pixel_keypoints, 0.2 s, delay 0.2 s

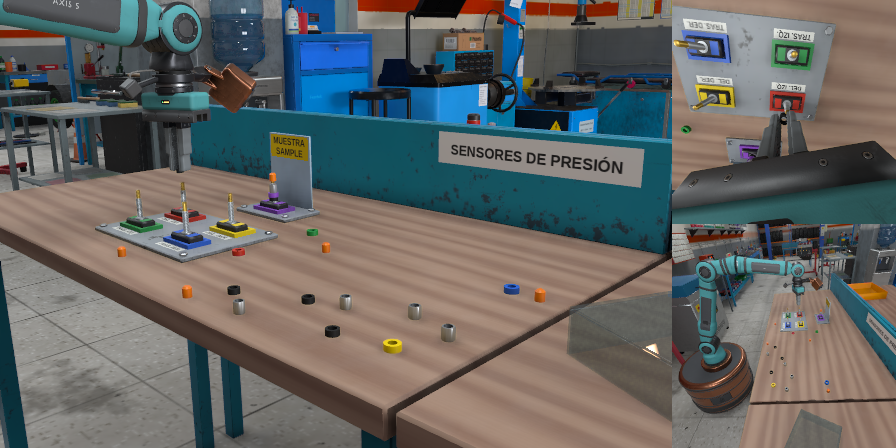R -269 -104 1192, 2 97 24, -88 -10 46, 10. Camera 296, -2 -97 -25

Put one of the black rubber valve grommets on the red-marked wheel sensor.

R340310508351415509339414507
